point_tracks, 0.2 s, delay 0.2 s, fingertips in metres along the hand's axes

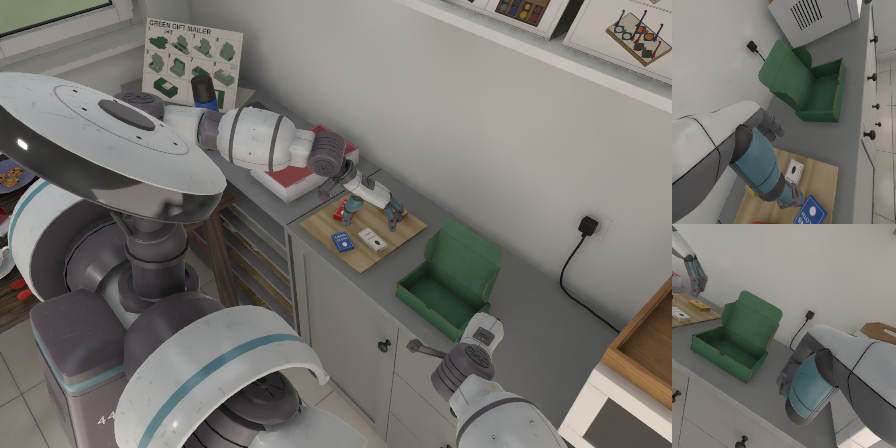R 291 263 1166, 10 46 88, 62 -72 31, 0, tips 30 54 100, 26 60 154, 9 54 93. L 88 -4 1456, -2 62 79, -100 -6 3, 100, tips 22 0 154, 30 -120 155, 6 -122 154. Base. Camera 1958, -1 -72 -69
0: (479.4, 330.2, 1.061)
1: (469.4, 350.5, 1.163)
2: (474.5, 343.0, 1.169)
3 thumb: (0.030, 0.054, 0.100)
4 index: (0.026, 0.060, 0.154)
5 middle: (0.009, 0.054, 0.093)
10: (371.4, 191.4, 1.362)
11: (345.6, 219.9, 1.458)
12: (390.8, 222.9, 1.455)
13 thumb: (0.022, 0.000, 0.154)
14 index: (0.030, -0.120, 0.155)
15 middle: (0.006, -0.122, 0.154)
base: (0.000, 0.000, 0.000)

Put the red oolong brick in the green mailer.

3 thumb: (0.031, 0.054, 0.100)
4 index: (0.026, 0.059, 0.154)
10: (361.6, 181.8, 1.408)
11: (342.8, 208.8, 1.508)
12: (376.9, 213.3, 1.498)
13 thumb: (0.022, -0.011, 0.153)
14 index: (0.030, -0.106, 0.155)
15 middle: (0.006, -0.107, 0.154)
